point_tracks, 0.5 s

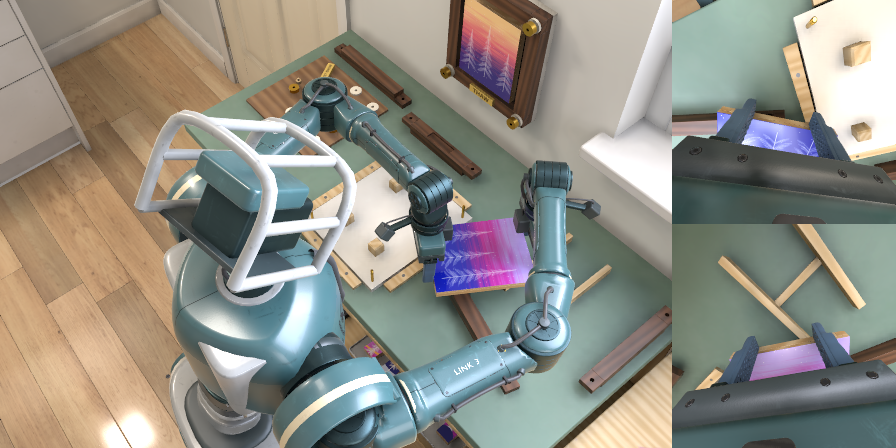R 380 45 1393, 8 58 81, 9 81 -59, 70. L 171 68 1396, 5 59 81, -9 -80 59, 70. Base. Camera 1261, -7 -59 -81
0: (541.1, 209.4, 1.296)
1: (526.3, 227.6, 1.419)
2: (537.9, 266.1, 1.367)
10: (426.9, 221.6, 1.300)
11: (420.0, 239.4, 1.423)
12: (427.5, 278.1, 1.370)
base: (0.000, 0.000, 0.000)

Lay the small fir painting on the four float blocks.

0: (497.2, 192.0, 1.325)
1: (477.5, 213.4, 1.447)
2: (503.2, 246.1, 1.398)
10: (402.9, 235.1, 1.285)
11: (390.9, 254.1, 1.407)
12: (413.9, 289.1, 1.357)
